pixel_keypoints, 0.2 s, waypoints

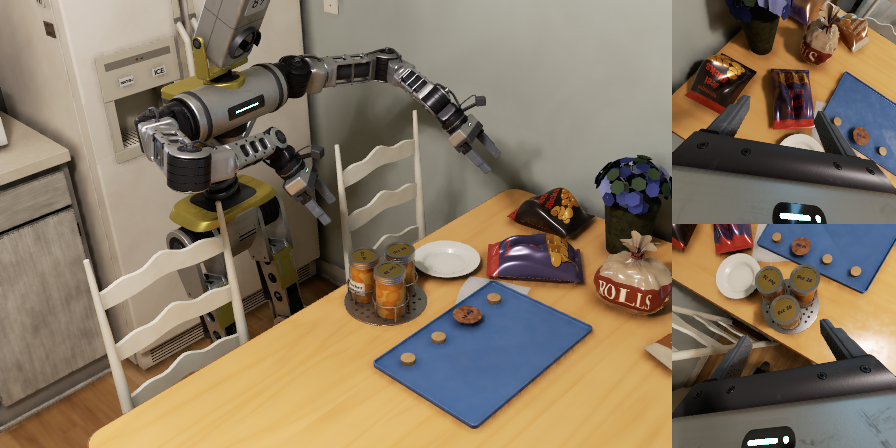R -20 -37 1856, 62 71 34, -10 50 -86, 95. L 398 -164 2009, 69 72 8, -41 48 -78, 90. Base. Camera 1148, -6 -87 -50

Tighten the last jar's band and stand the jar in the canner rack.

done
